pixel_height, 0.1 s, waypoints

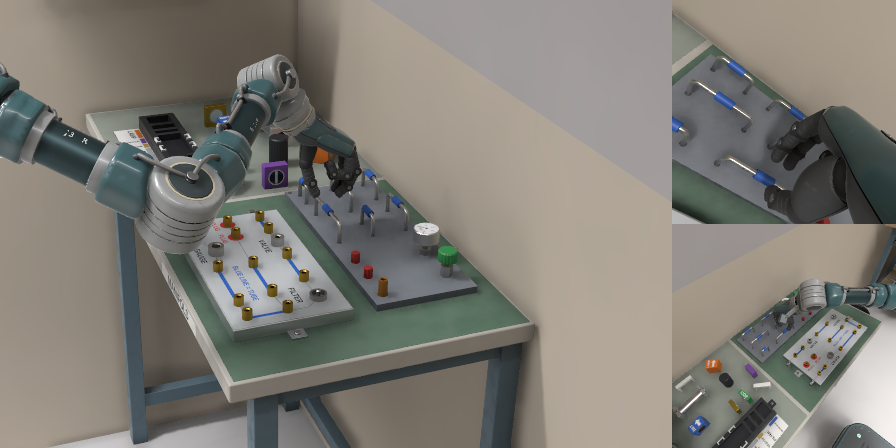R 3 766 1635, -1 100 0, 93 0 37, 22, tips 15 28 124, 24 65 126, 6 66 125, -10 40 66, -21 39 60. Base. Camera 840, 1 45 89, 100 -2 0

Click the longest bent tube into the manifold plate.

R327195060500500500498t500501500i500499500m500499500l500500500 B500499500
